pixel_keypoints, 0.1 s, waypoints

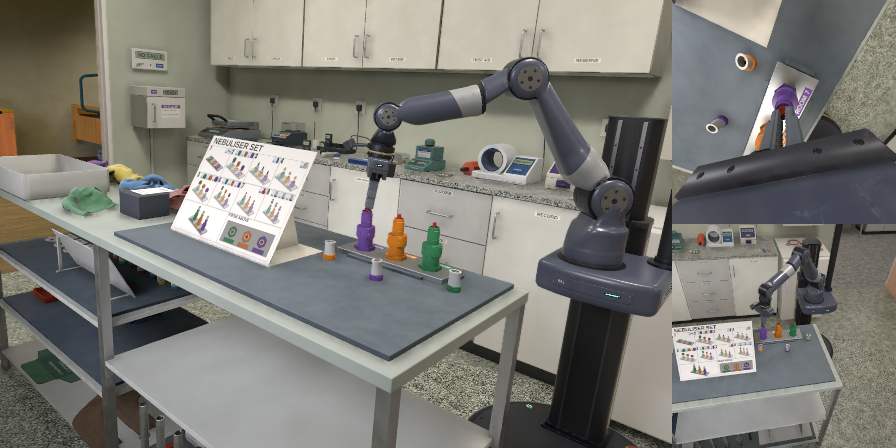R 87 -54 1332, -19 95 24, 2 -24 97, 7. Base. Camera 421, 6 -97 -25

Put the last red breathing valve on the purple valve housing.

R542400500533469503532467497 B500500500
